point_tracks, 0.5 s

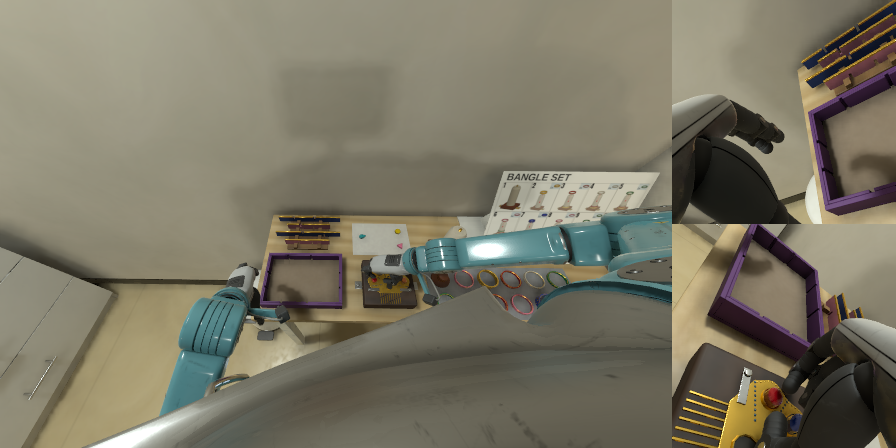R 125 160 653, -1 57 82, -94 -30 19, 10, tips 18 29 106, 18 65 108, 7 44 74. L -188 169 531, 0 57 82, 33 77 -54, 96, tips 15 12 123, 21 -106 124, 4 -106 125. Base. Camera 1482, 0 -57 -82
0: (386.2, 260.3, 0.554)
1: (383.1, 279.9, 0.650)
2: (372.9, 276.3, 0.656)
3: (0.018, 0.029, 0.106)
4: (0.018, 0.065, 0.108)
5: (0.007, 0.044, 0.074)
10: (237.6, 274.9, 0.433)
11: (259.4, 318.9, 0.500)
12: (252.4, 272.6, 0.562)
13: (0.015, 0.012, 0.123)
14: (0.021, -0.106, 0.124)
15: (0.004, -0.106, 0.125)
base: (0.000, 0.000, 0.000)

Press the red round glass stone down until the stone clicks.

0: (388.5, 260.9, 0.552)
1: (385.8, 280.7, 0.647)
2: (375.6, 277.2, 0.654)
3: (0.017, 0.029, 0.106)
10: (237.7, 274.9, 0.433)
11: (259.4, 318.9, 0.499)
12: (252.4, 272.6, 0.562)
